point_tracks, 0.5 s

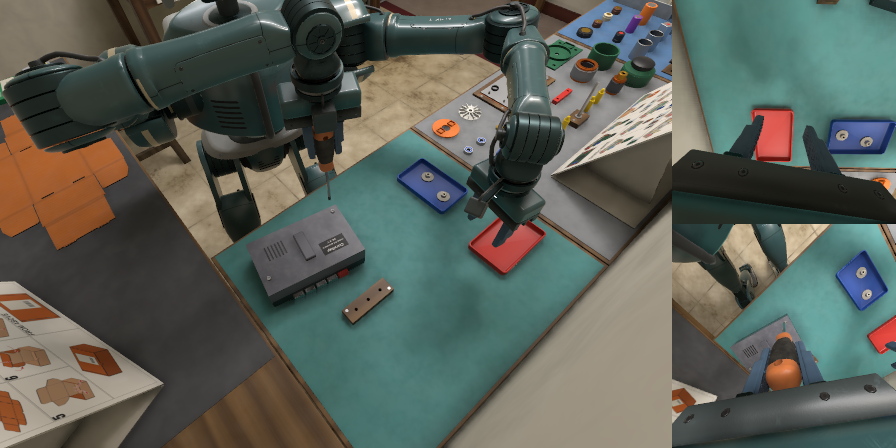R -19 -125 611, 4 51 86, 98 -20 7, 33. L 268 4 664, 6 56 83, -46 -72 52, 55. Base. Camera 676, -5 -56 -83
0: (317.3, 86.0, 0.508)
1: (307.6, 149.5, 0.609)
2: (339.1, 143.6, 0.613)
10: (507.8, 181.4, 0.565)
11: (471.9, 210.6, 0.683)
12: (500.5, 241.3, 0.644)
base: (0.000, 0.000, 0.000)

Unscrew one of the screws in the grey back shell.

0: (317.5, 86.0, 0.507)
1: (319.6, 142.2, 0.615)
2: (326.9, 149.6, 0.607)
10: (507.8, 181.3, 0.564)
11: (471.9, 210.5, 0.683)
12: (500.5, 241.2, 0.644)
